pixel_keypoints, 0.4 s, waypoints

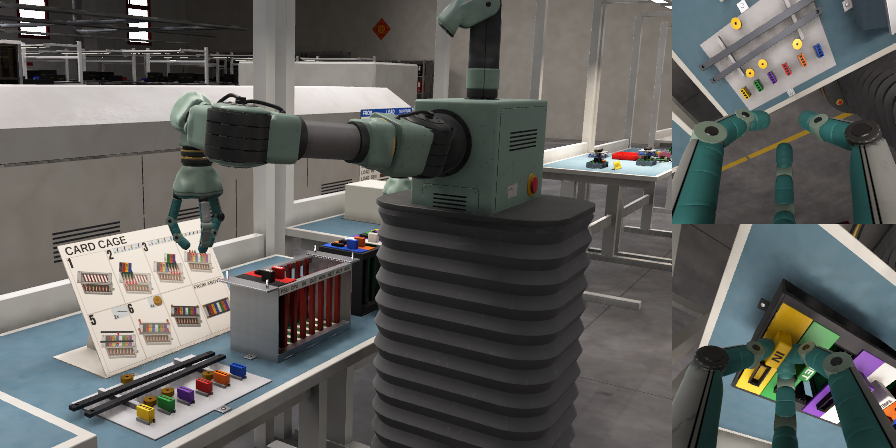R 182 8 2159, -2 98 20, -57 15 -81, 5, tips 0 -19 145, 5 5 144, -4 4 145. L -261 35 1381, -2 98 20, 56 -15 81, 34, tips 0 25 147, 21 -12 147, -22 -12 147. Base. Camera 627, 2 -98 -20

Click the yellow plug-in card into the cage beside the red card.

R562416495567475504555479486t500540469i460475447m540474444 L362433500374522501352530498t500500500i500500500m500500500 B500500500
